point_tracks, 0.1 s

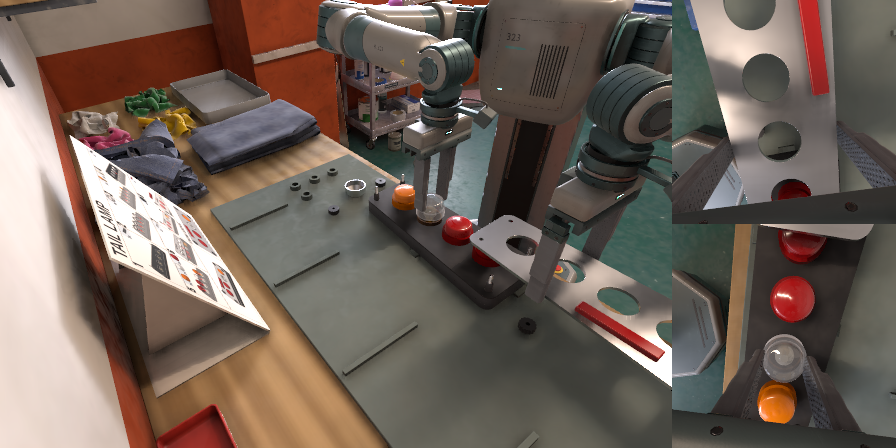R 192 -52 780, 7 78 62, -82 40 -41, 48. L 343 72 581, 7 78 62, -84 38 -38, 122. Base. Camera 546, -7 -78 -62
0: (435.7, 143.2, 0.705)
1: (442.2, 191.2, 0.794)
2: (417.7, 203.8, 0.766)
10: (590.6, 206.5, 0.507)
11: (532.6, 292.2, 0.554)
12: (591.5, 252.0, 0.609)
base: (0.000, 0.000, 0.000)

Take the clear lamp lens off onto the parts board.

0: (434.9, 131.3, 0.687)
1: (441.1, 182.0, 0.775)
2: (417.2, 194.0, 0.749)
10: (590.5, 205.8, 0.507)
11: (535.1, 290.4, 0.556)
12: (589.8, 253.0, 0.606)
